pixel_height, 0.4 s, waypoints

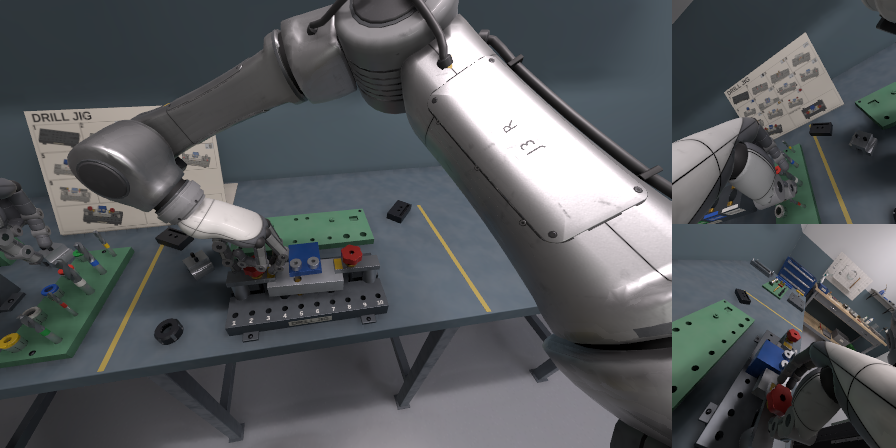R -143 351 293, 0 100 -2, 100 0 4, 47, tips 13 19 134, 26 82 135, 7 83 135, -11 43 71. L -436 273 259, 0 100 0, 38 0 -93, 6, tips 16 -34 134, 17 -67 135, 7 -47 80, -11 -43 71. Base. Head -9 41. Camera 465, 0 66 75, 100 0 0

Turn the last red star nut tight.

R254262114502393500500t500500500r500500499 L036246192500500500499t500500499i500500500m500500500r500500500 B500500500 E501500
